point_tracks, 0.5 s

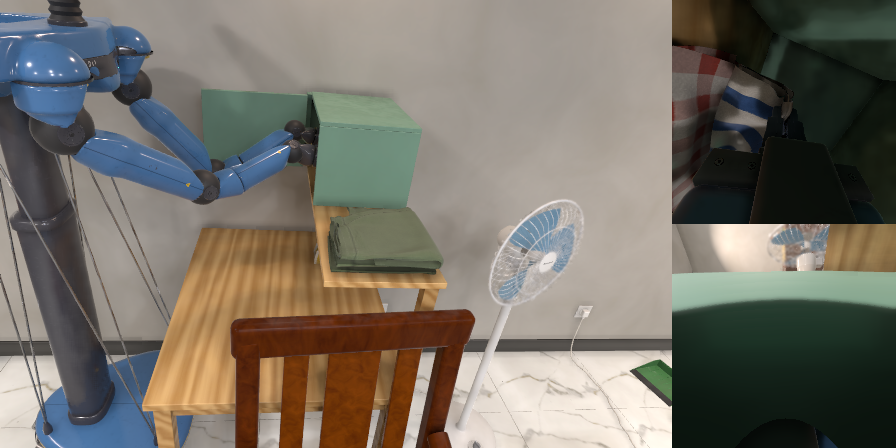R 74 -194 1384, 96 17 21, -22 93 29, 11. L 55 -288 1572, 90 20 38, 30 -92 -24, 9. Base. Camera 932, 10 -87 -47
0: (322.3, 157.0, 1.359)
1: (358.6, 159.7, 1.379)
2: (356.4, 168.7, 1.388)
10: (320.4, 137.6, 1.527)
11: (350.9, 142.6, 1.569)
12: (348.5, 150.2, 1.576)
base: (0.000, 0.000, 0.000)

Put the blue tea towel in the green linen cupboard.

0: (316.9, 159.5, 1.358)
1: (351.6, 168.7, 1.389)
2: (348.5, 175.8, 1.396)
10: (316.7, 138.8, 1.530)
11: (345.1, 149.5, 1.581)
12: (342.1, 155.5, 1.586)
